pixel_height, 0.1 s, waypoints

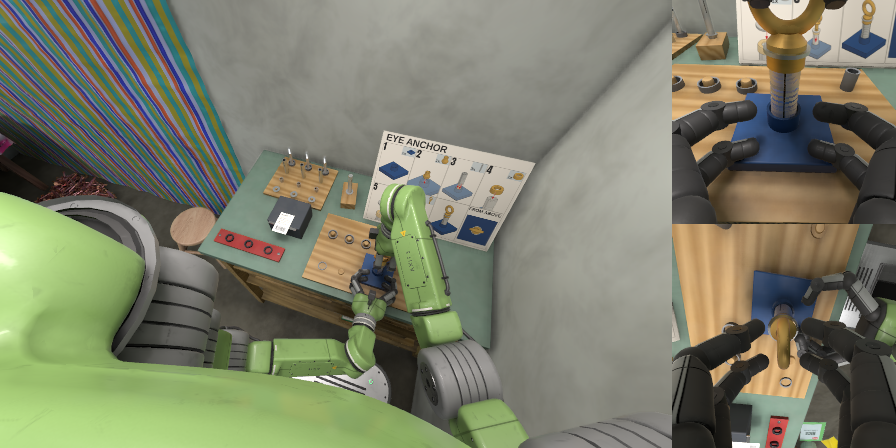R 133 690 304, 0 100 -1, -15 -1 -99, 31, tips 18 -24 146, 18 23 146, -18 23 146, -18 -23 146. L 125 789 281, 31 28 91, 95 0 -32, 43, tips 18 30 131, 18 -29 130, -18 -29 131, -18 29 131. Base. Camera 840, 0 86 51, 100 0 0

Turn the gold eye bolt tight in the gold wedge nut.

R382255152500500500503t500499501i500502500m500502500r500498501 L375275049501500500499t500499500i500500501m500499500r500499500 B500500500
